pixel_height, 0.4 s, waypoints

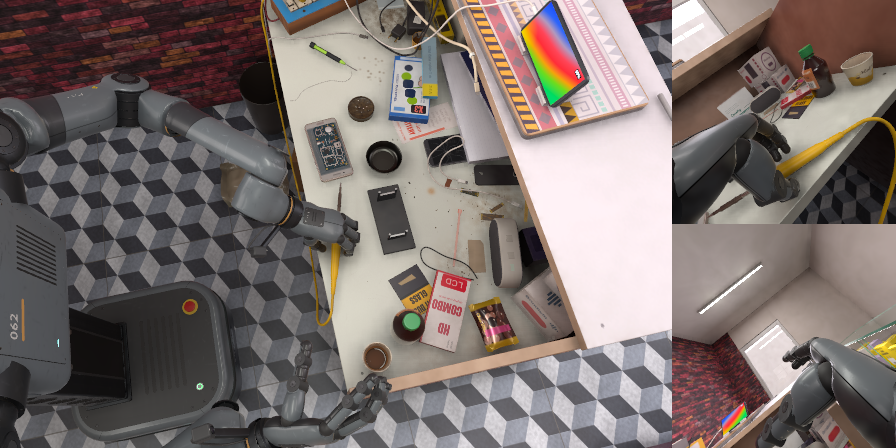R -3 719 50, 44 -8 89, 79 -43 -43, 96, tips 17 -13 122, 29 106 124, 6 107 125, -18 107 121. L -11 1011 309, 21 97 -9, -97 21 8, 36, tips 17 -20 123, 26 -73 124, 6 -71 124, -15 -72 121. Camera 1033, -1 94 34, 100 1 0

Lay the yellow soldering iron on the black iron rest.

R338366314 L334247019500500500489t500495500i500506500m500506500r500508500
